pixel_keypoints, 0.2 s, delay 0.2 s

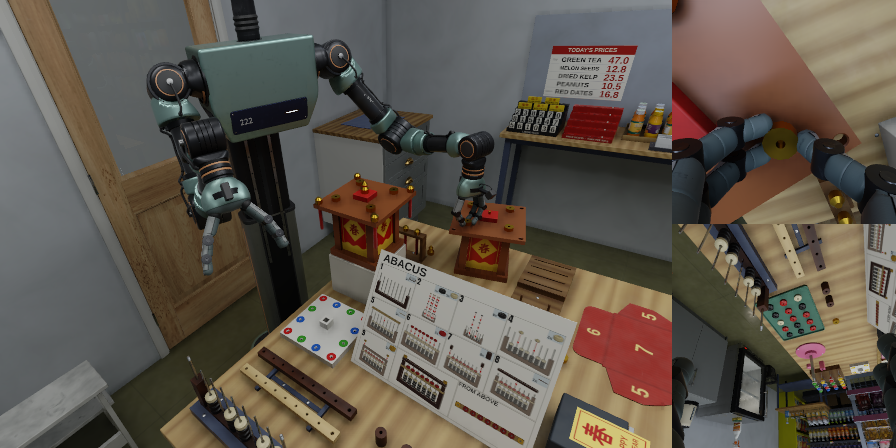R -172 56 707, 35 94 -1, 86 -32 39, 126, tips 0 -75 146, 12 74 147, -12 74 147. L 397 -11 1121, 8 85 52, -90 29 -34, 15, tips 0 16 145, 12 -16 146, -12 -16 146. Base. Camera 795, -8 -85 -52

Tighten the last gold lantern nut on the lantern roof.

R388454500i500500500m500500500 L632439502625492511632493493t500490496i500508498m500508497 B500500500
